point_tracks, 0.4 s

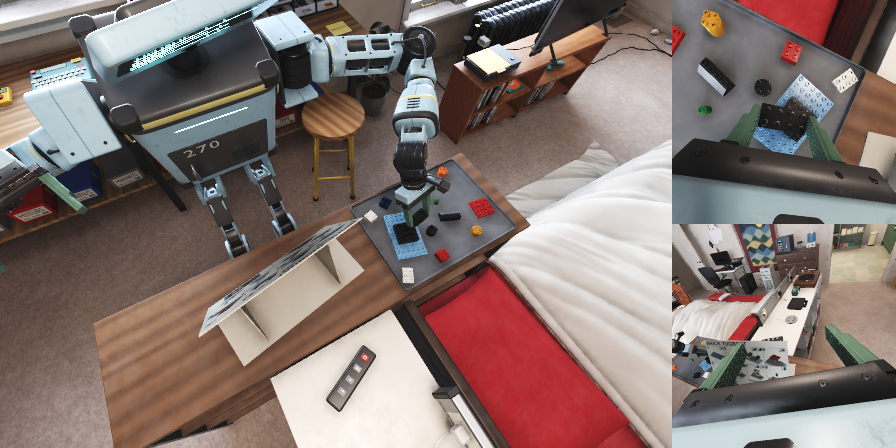R -432 14 452, 75 66 3, -59 69 -42, 110. L 244 -24 928, 25 71 66, -76 56 -32, 62. Base. Camera 896, 1 -48 -87
0: (-28.7, 177.5, 0.448)
1: (78.5, 202.9, 0.479)
2: (-10.5, 266.3, 0.425)
10: (413.7, 182.7, 0.849)
11: (407.6, 222.6, 0.915)
12: (426.4, 207.3, 0.941)
base: (0.000, 0.000, 0.000)

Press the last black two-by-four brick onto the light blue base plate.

0: (-28.8, 177.6, 0.448)
1: (78.4, 203.0, 0.479)
2: (-10.6, 266.5, 0.425)
10: (417.5, 198.0, 0.835)
11: (403.1, 235.0, 0.905)
12: (426.3, 229.3, 0.914)
